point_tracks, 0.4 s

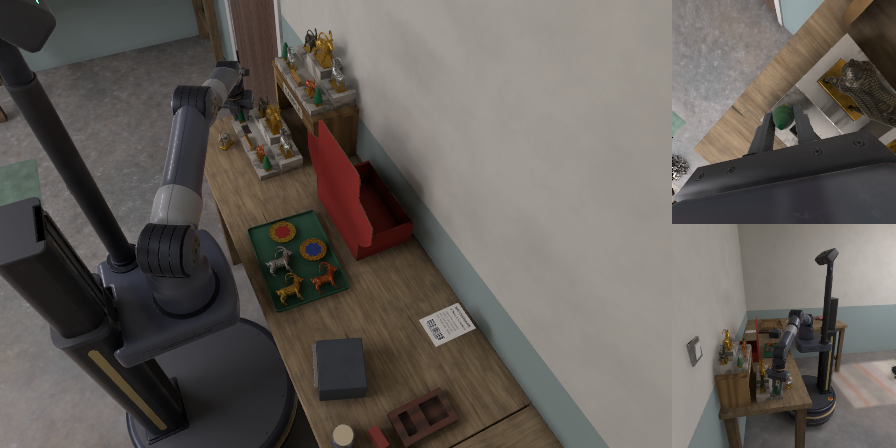R -328 -371 1674, 0 40 92, 100 5 -2, 29. Base. Camera 1147, 2 -61 -79
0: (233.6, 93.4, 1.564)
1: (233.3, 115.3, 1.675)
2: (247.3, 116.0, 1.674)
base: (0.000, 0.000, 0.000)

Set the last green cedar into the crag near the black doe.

0: (233.9, 93.8, 1.566)
1: (231.4, 115.6, 1.677)
2: (249.7, 116.6, 1.675)
